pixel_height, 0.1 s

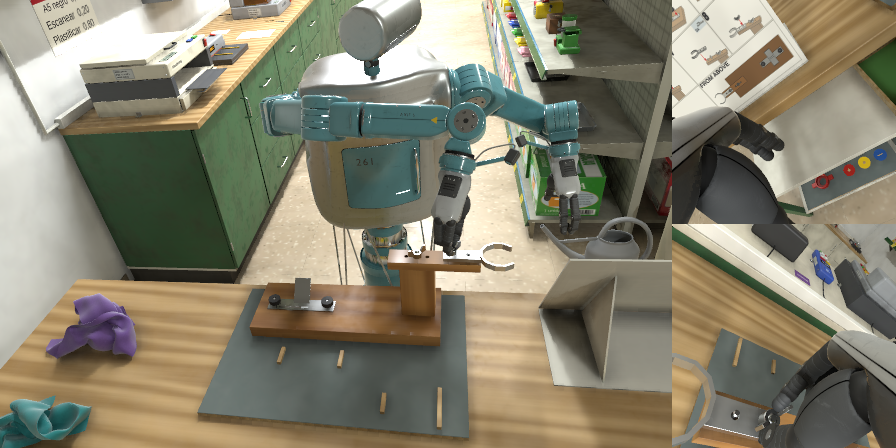R 140 597 730, 1 100 -1, -55 0 -83, 6, tips 14 31 124, 16 61 125, 6 44 69. L 433 730 978, -1 99 13, -5 -13 99, 96, tips 15 12 123, 21 -106 124, 4 -106 125. Base. Camera 812, -8 58 81, 99 13 0

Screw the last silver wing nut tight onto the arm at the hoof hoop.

R450244215500512501507t501493501i499508501m500499503 L556211082500500500500
